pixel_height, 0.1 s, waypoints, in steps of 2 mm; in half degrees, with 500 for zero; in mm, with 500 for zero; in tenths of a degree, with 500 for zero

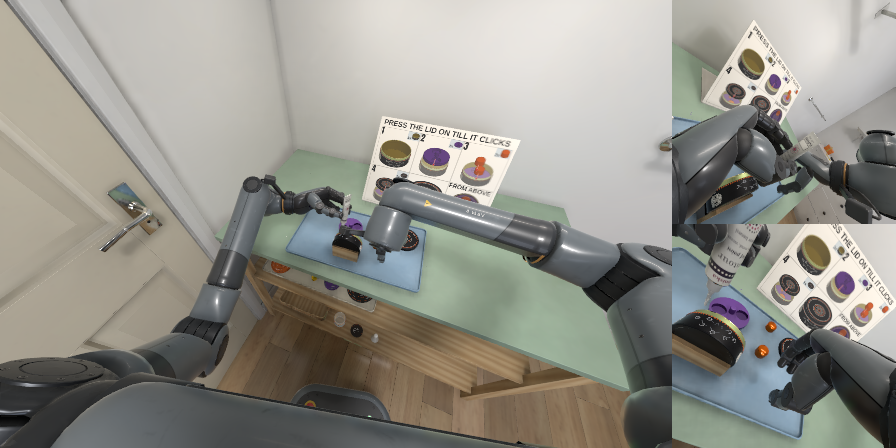R 137 519 352, 6 100 -7, 45 3 89, 36, tips 17 21 124, 26 73 125, 6 73 124, -13 40 67. L 17 416 409, 78 1 -63, -63 -9 -78, 16, tips 17 -29 124, 25 -61 125, 6 -60 124, -13 -42 58. Base. Camera 1402, 0 75 66, 100 0 0

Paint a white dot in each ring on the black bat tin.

R384250441500500500499t500500500i500500500m500500500r500500499 L344212492503510488486t500494498i499504499m500501500r500501501 B500500500
